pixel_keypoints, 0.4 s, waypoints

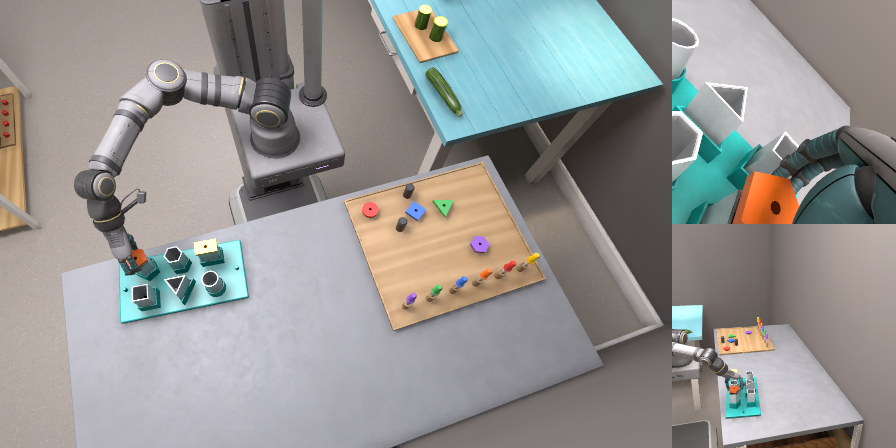R -498 86 1090, -4 41 91, 22 89 -40, 40, tips 13 13 105, 20 66 105, 5 65 105. Base. Camera 1988, 4 -41 -91

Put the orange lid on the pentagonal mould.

R283525515301539510302565516t503538486i498480495m500482494 B500499500
